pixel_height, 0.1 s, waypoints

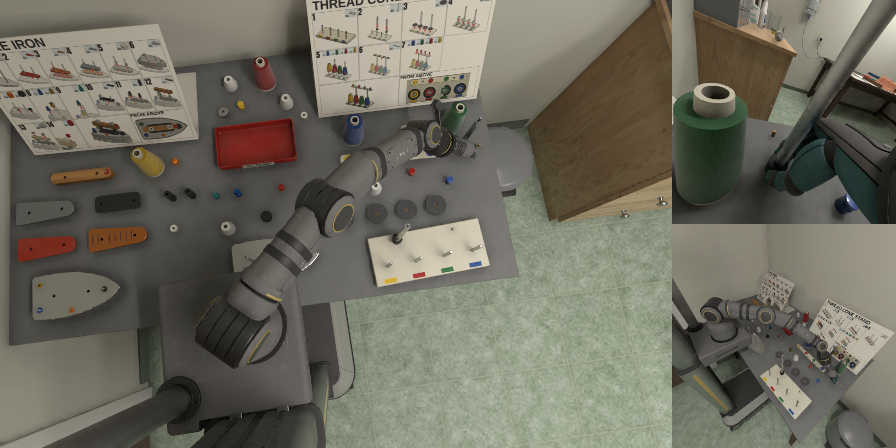R 318 1078 419, 13 93 35, 93 0 -36, 18, tips 13 23 104, 18 54 105, 3 54 105. Base. Camera 1095, 0 98 20, 100 0 0

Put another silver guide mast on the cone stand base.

R459144027500501500485t502518494i499487495m500495499 B500500500
